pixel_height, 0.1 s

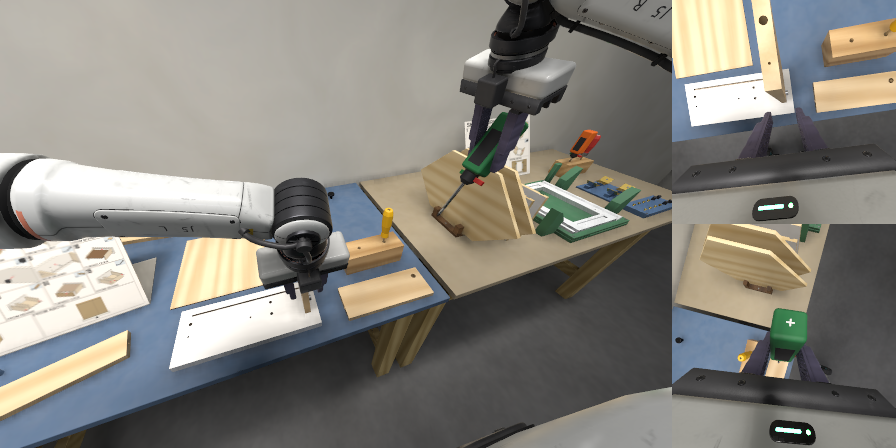R 291 179 417, 27 94 21, 43 8 -90, 42. L -61 392 269, -9 95 29, 95 0 31, 44. Base. Camera 567, 0 64 77, 100 0 0

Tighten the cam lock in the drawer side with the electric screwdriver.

R472179358492502517490 L306294144518500506500
